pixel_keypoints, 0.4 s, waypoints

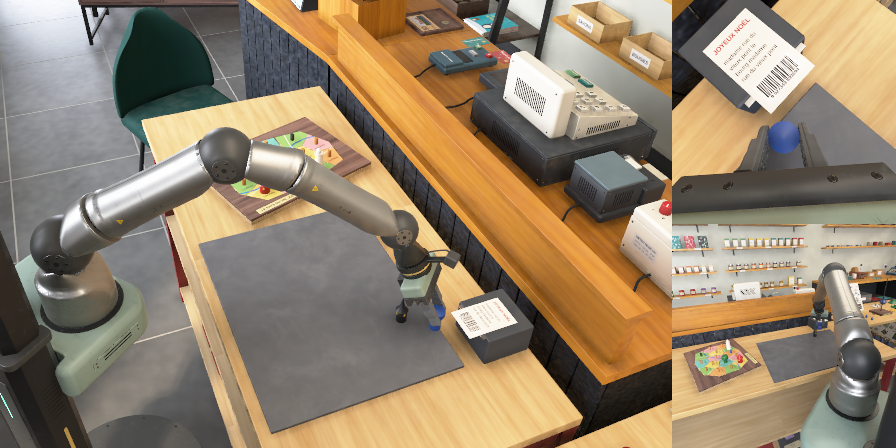R 211 186 1417, 40 79 47, -35 61 -71, 32. Base. Camera 1134, 1 -76 -65

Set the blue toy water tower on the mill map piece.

R562509501584565499579585504 B500500500
